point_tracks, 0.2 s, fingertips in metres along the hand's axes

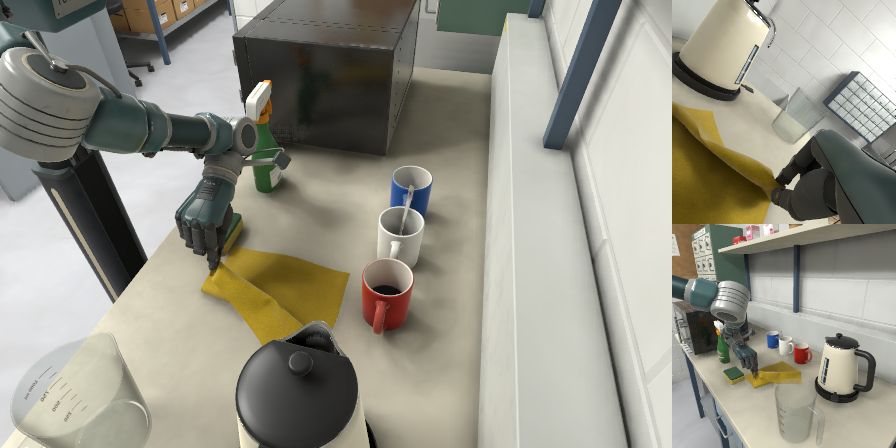R -209 63 750, -8 93 36, -22 33 -92, 0, tips 14 39 125, 17 52 126, 6 45 63, -10 43 56, -22 42 51. Camera 621, -1 -73 -69
0: (211.2, 192.9, 0.707)
1: (215.3, 257.6, 0.759)
2: (209.7, 262.4, 0.740)
3 thumb: (0.014, 0.039, 0.125)
4 index: (0.017, 0.052, 0.126)
5 middle: (0.006, 0.045, 0.063)
6 ring: (-0.010, 0.043, 0.056)
7 little: (-0.022, 0.042, 0.051)

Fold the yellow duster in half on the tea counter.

0: (213.5, 189.2, 0.713)
1: (217.6, 252.6, 0.768)
2: (211.7, 257.5, 0.750)
3 thumb: (0.017, 0.058, 0.118)
4 index: (0.020, 0.031, 0.117)
7 little: (-0.021, 0.041, 0.051)
